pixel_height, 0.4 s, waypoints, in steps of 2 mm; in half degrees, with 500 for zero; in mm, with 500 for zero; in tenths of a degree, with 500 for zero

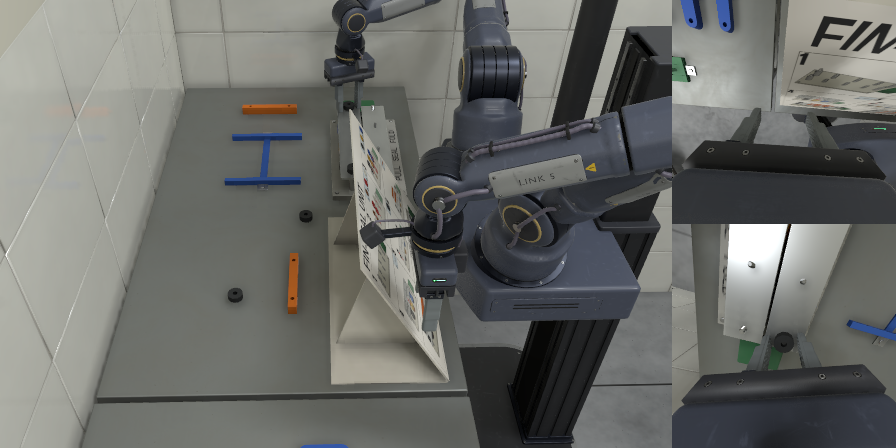R 34 827 1409, 0 100 0, -92 0 -38, 37. L 135 715 654, 0 100 0, -3 0 100, 65. Base. Camera 1759, 0 65 76, 100 0 0

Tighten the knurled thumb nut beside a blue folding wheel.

R348104466500500500463 L425303522500500500500 B500500500
